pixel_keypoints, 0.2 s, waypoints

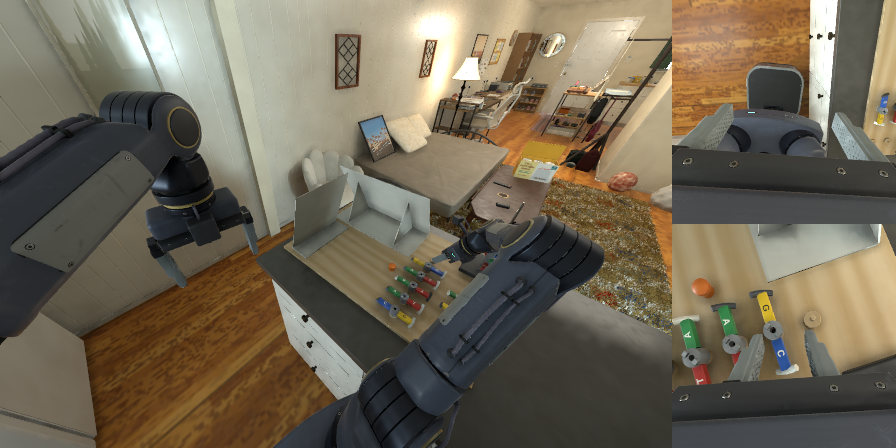R 382 120 816, -29 41 87, 83 -34 44, 44. L -203 65 390, 0 78 62, 80 -37 47, 110. Base. Camera 700, 0 -78 -62

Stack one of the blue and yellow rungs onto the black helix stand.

R629543522594561507602546517 L356468501419531501342581502 B500500500
